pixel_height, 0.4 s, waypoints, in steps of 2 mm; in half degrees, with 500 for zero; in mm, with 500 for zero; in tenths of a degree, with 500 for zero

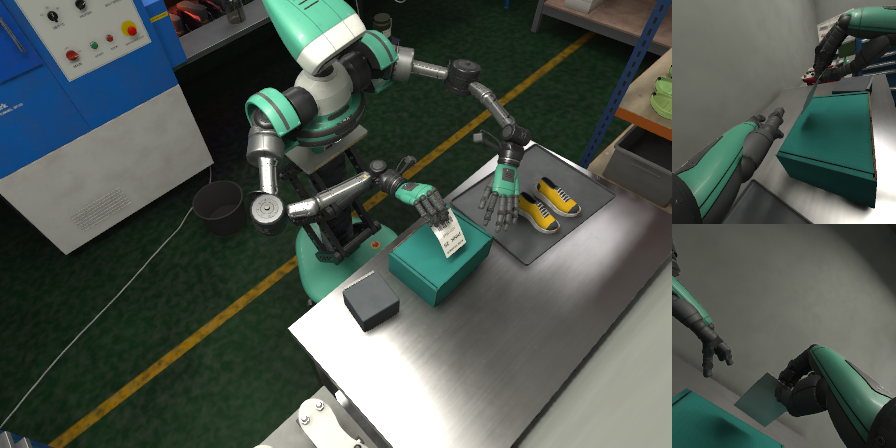R 191 949 719, 55 58 -61, 41 -82 -41, 0, tips 15 42 123, 20 53 125, 4 51 125, -12 46 121, -28 50 109. L 331 1024 797, -32 93 -20, 9 24 97, 11, tips 55 -104 74, 21 -106 124, 4 -153 102, -18 -145 98, -40 -123 85. Base. Camera 2065, -8 79 60, 100 10 0

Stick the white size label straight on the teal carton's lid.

R438225537500499500500t501513495i499490496m500493496r500499499l500500500 L476213516500499500500t500500500i500500500m500500500r500500500l500501500 B500500500
